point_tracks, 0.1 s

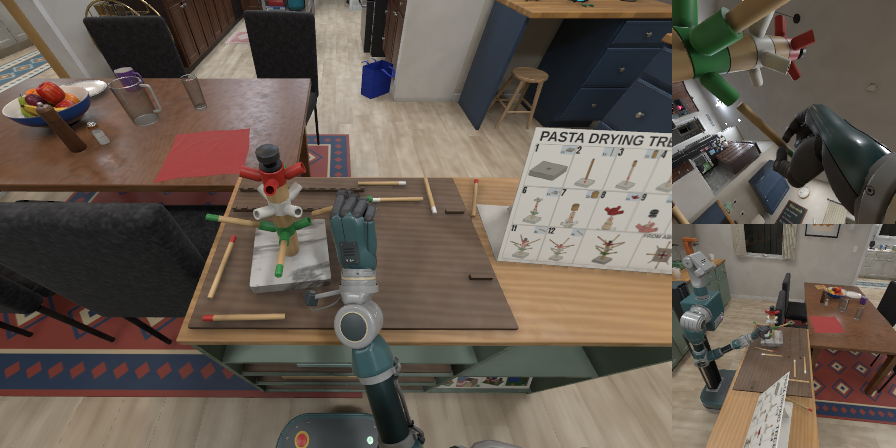R 40 -48 496, 29 -73 62, -40 -68 -61, 1, tips 18 34 107, 19 56 108, 7 45 63, -10 43 57, -22 41 51. Base. Head 0 50. Camera 535, 0 -64 -77
0: (338.5, 247.1, 0.421)
1: (357.8, 202.4, 0.502)
2: (353.8, 194.1, 0.489)
3: (0.018, 0.034, 0.107)
4: (0.019, 0.056, 0.108)
5: (0.007, 0.045, 0.063)
6: (-0.010, 0.043, 0.057)
7: (-0.022, 0.041, 0.051)
base: (0.000, 0.000, 0.000)
head: (-0.001, 0.873)

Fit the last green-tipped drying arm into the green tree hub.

0: (339.5, 247.6, 0.421)
1: (355.8, 202.4, 0.503)
2: (351.8, 194.8, 0.491)
3: (0.019, 0.038, 0.105)
4: (0.020, 0.052, 0.105)
5: (0.007, 0.045, 0.064)
7: (-0.021, 0.041, 0.052)
head: (-0.003, 0.872)
